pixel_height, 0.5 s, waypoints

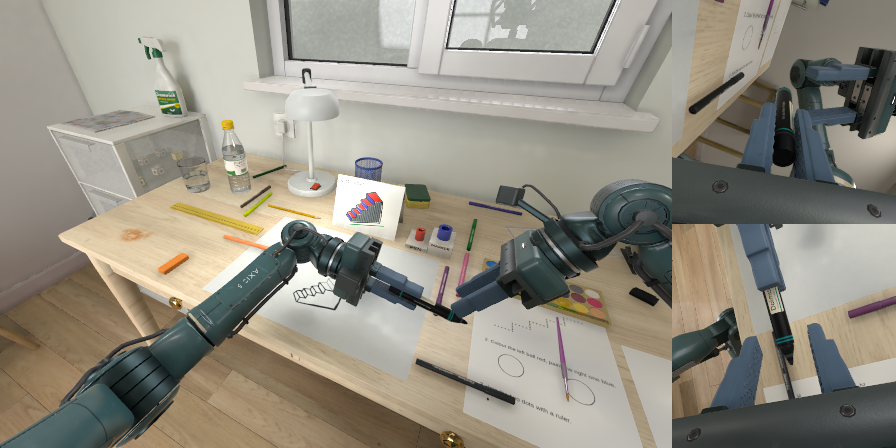R 185 326 280, -60 79 11, 49 25 84, 40. L 118 350 306, 87 15 -46, 20 -98 5, 15. Base. Camera 443, 0 57 82, 100 0 0

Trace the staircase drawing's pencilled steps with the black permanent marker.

R446275098501541489500 L379265103499458542485 B500500500
